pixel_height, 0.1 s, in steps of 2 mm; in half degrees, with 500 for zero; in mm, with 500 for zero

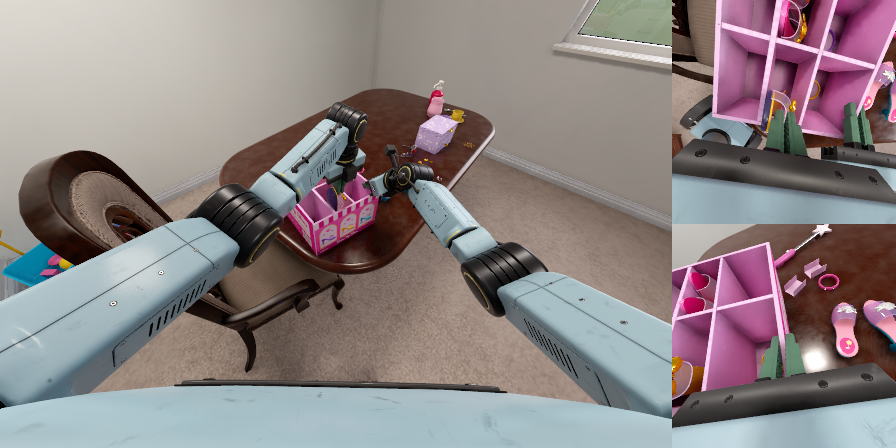R 107 491 586, -44 64 63, 82 -1 57, 7. L 8 430 491, -6 99 15, 82 -3 57, 4. Camera 1401, 0 77 64, 100 0 0

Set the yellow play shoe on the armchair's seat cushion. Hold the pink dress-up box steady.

R367183455500500499497 L336176508503501496501
